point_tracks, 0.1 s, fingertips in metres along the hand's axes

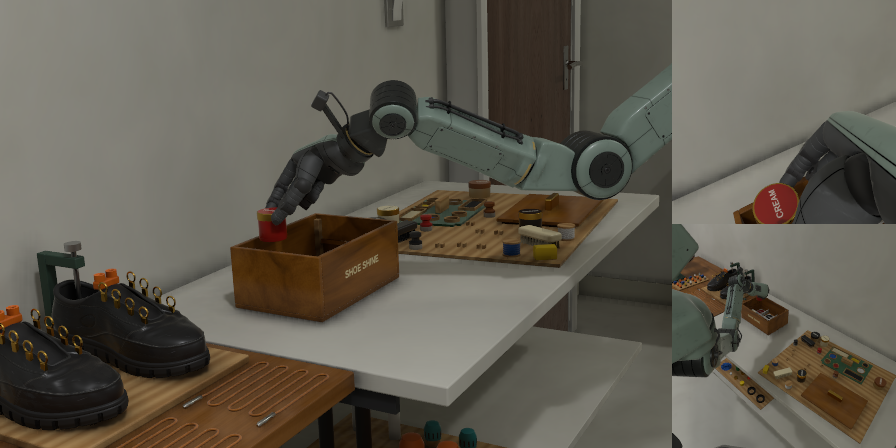R -98 -22 1446, -60 80 -2, -27 -18 95, 25, tips 19 25 149, 19 86 150, 8 53 76, -13 51 68. Base. Camera 481, -5 -97 -24
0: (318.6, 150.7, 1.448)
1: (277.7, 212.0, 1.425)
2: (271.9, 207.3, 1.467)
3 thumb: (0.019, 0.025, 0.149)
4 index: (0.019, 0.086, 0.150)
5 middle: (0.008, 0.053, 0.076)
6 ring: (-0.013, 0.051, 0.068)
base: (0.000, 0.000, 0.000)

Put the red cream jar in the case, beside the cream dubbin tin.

0: (319.1, 163.3, 1.455)
1: (277.2, 223.4, 1.439)
2: (273.4, 220.1, 1.467)
3 thumb: (0.021, 0.043, 0.145)
4 index: (0.022, 0.068, 0.146)
